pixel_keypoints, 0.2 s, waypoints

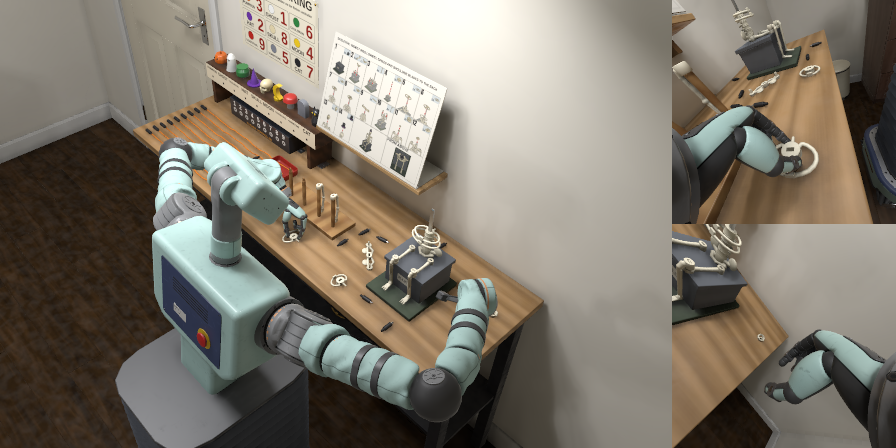R 340 224 1551, -2 73 68, 62 -53 58, 17, tips 13 18 104, 13 61 105, 5 36 62. L -128 35 2006, -10 93 36, -97 -17 17, 11, tips 12 -22 104, 13 -54 105, 5 -37 58. Base. Camera 1409, 1 -73 -68

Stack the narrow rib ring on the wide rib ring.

R651590500637648499647632501t500500500i500499500m500500500 L461460500455514500460516500t501493498i501508498m500500499 B500500500
